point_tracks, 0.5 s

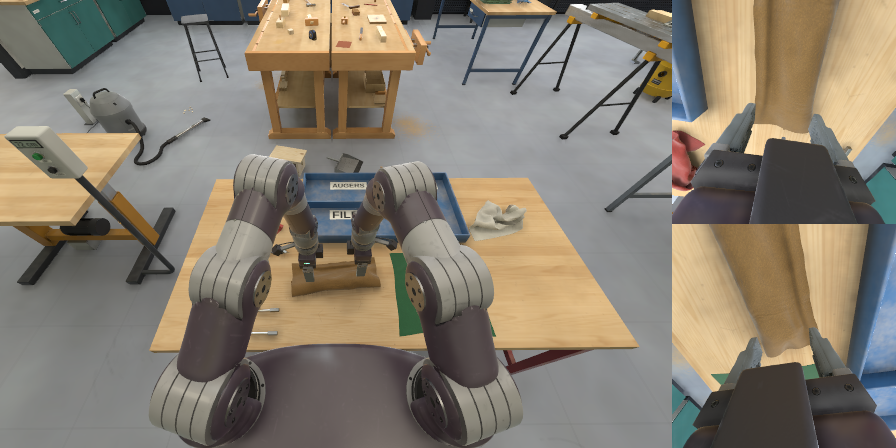R 80 131 890, 0 61 79, -2 -79 61, 69. L -85 142 880, 1 62 79, 2 79 -62, 78. Base. Head 0 52. Camera 1669, 0 -61 -79
0: (361.5, 242.0, 0.795)
1: (359.8, 273.8, 0.863)
2: (357.7, 250.4, 0.918)
10: (306.2, 246.0, 0.785)
11: (309.0, 279.3, 0.849)
12: (310.1, 253.1, 0.910)
base: (0.000, 0.000, 0.000)
head: (0.000, 0.909)

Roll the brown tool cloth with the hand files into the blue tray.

0: (360.5, 252.0, 0.807)
1: (360.5, 285.6, 0.869)
2: (355.3, 256.0, 0.937)
10: (307.3, 258.0, 0.793)
11: (311.0, 292.1, 0.853)
12: (309.4, 261.8, 0.922)
